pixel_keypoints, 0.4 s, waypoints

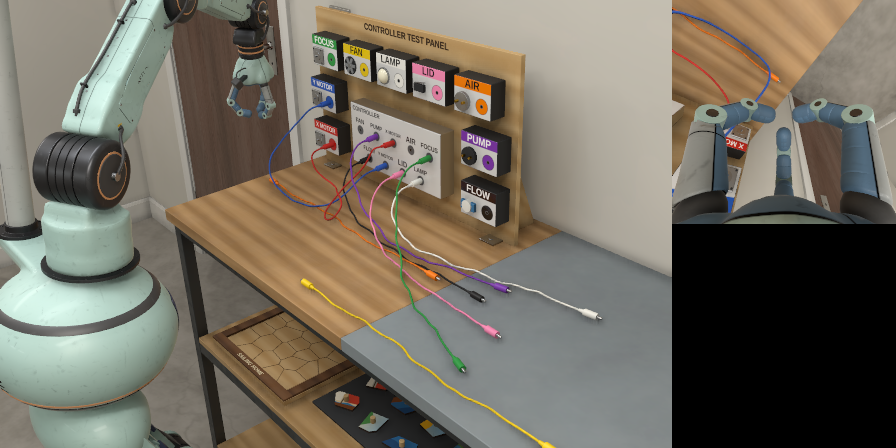R -188 -258 1948, 3 86 51, -67 -36 65, 22, tips 0 -19 132, 17 9 133, -16 9 132. Base. Camera 828, -7 -89 -45

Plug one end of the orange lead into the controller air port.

R409294544423365540408361538t500499500i500500500m501500500 B500500500
